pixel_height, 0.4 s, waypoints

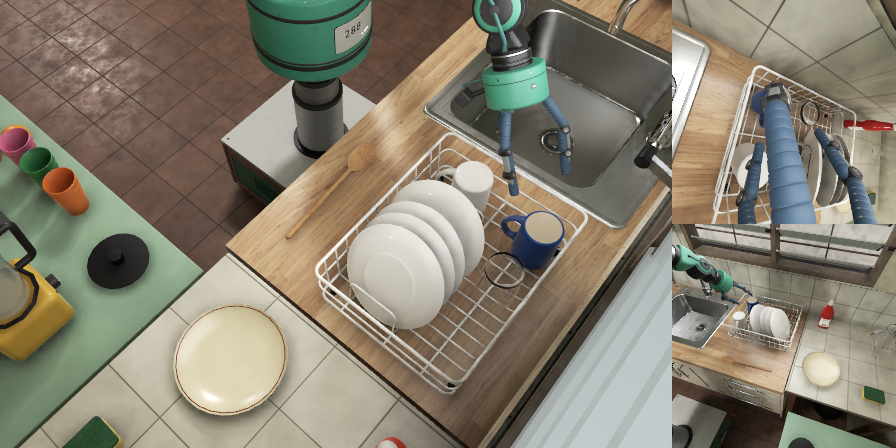R 312 875 606, 24 79 -57, 32 -62 -72, 104. Camera 1075, -3 86 51, 100 3 0

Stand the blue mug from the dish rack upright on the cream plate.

R535181189500499499500
